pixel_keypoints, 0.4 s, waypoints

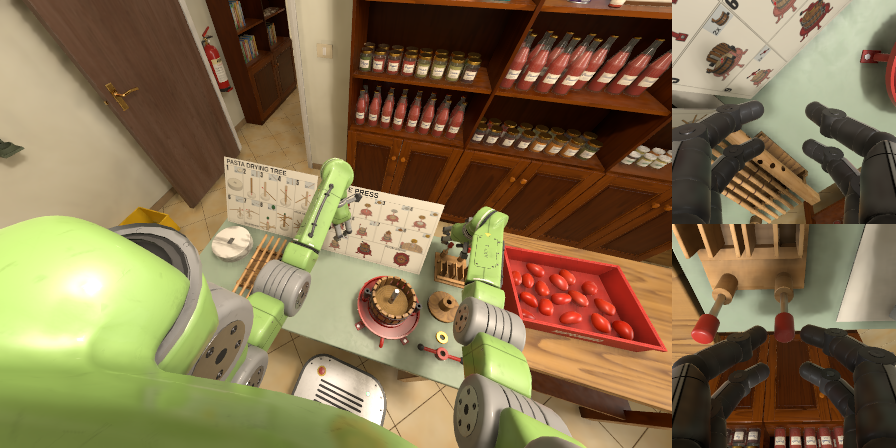R 456 60 869, 12 25 96, -96 -23 17, 26, tips 18 -21 147, 18 21 146, -18 21 146, -18 -21 146. L 3 21 788, 1 60 80, 48 70 -53, 34, tips 19 25 146, 18 -25 147, -18 -25 146, -18 25 146. Base. Head 22 54. Camera 856, 0 -59 -81

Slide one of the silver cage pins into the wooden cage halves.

R628513512619524512610520509t500509500i500493500m500493500r500507500 L500474500t500500500i500500500m500500500r500500500 B500500500
